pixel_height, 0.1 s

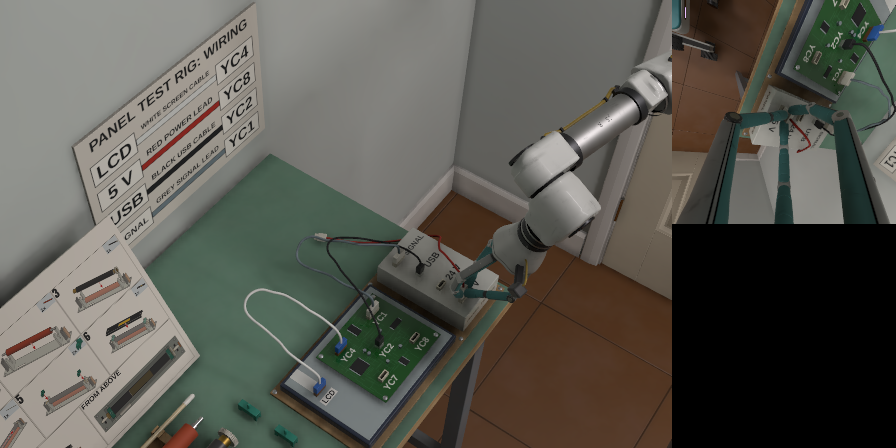R 225 1358 959, -37 92 14, -70 -38 61, 6, tips 0 0 197, 12 7 199, -12 7 199. Base. Camera 1437, 0 78 63, 100 0 0

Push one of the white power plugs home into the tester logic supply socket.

R467291077500500500515t500504498i465491484m534491485
